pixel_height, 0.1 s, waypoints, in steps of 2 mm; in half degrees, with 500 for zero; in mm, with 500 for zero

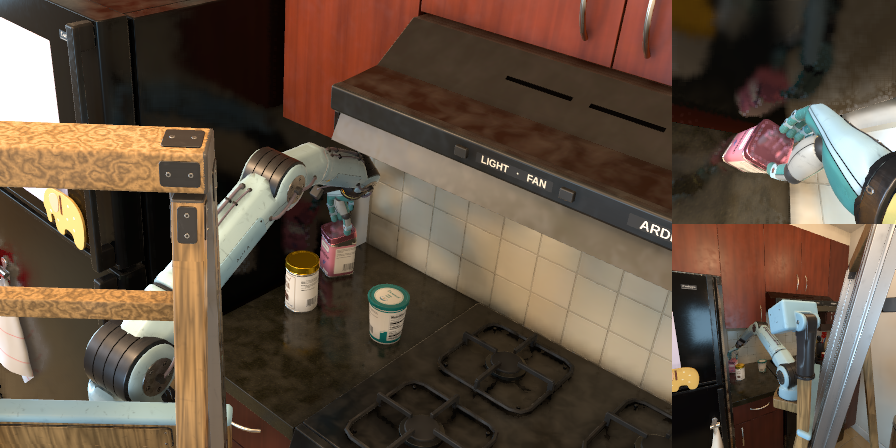R 69 1077 1855, 13 99 8, -39 -2 92, 51, tips 15 12 124, 21 78 125, 4 78 125, -12 80 122, -28 82 109. Camera 2127, 3 50 86, 100 -5 0

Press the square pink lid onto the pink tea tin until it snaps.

R340222525499500500498t500501500i500499500m500500500r500500500l500500500
